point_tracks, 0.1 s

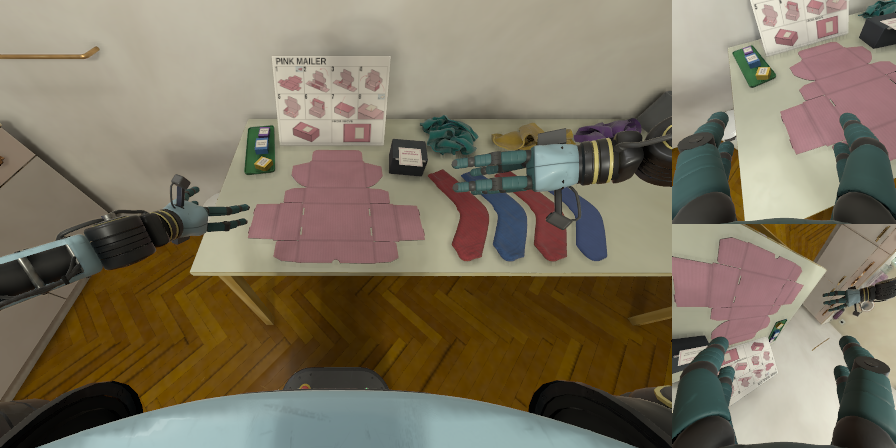R 238 -80 424, -76 2 65, -65 6 -76, 112, tips 19 -66 131, 19 66 131, -19 66 131, -19 -66 131. L -281 -43 572, 21 -32 93, 94 33 -10, 112, tips 19 66 131, 19 -66 131, -19 -66 131, -19 66 131. Base. Head 0 54. Camera 1389, 0 -58 -81
0: (563.5, 165.4, 0.346)
1: (477.2, 180.4, 0.474)
2: (460.6, 174.1, 0.374)
3: (0.019, -0.066, 0.131)
4: (0.019, 0.066, 0.131)
5: (-0.019, 0.066, 0.131)
6: (-0.019, -0.066, 0.131)
10: (175.5, 220.6, 0.460)
11: (241.9, 214.1, 0.565)
12: (192.7, 196.4, 0.578)
13: (0.019, 0.066, 0.131)
14: (0.019, -0.066, 0.131)
15: (-0.019, -0.066, 0.131)
16: (-0.019, 0.066, 0.131)
base: (0.000, 0.000, 0.000)
head: (-0.002, 0.950)

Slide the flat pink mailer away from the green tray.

0: (531.9, 158.4, 0.392)
1: (465.9, 144.0, 0.506)
2: (449.6, 133.6, 0.405)
10: (175.5, 220.5, 0.461)
11: (241.9, 214.1, 0.565)
12: (192.7, 196.3, 0.578)
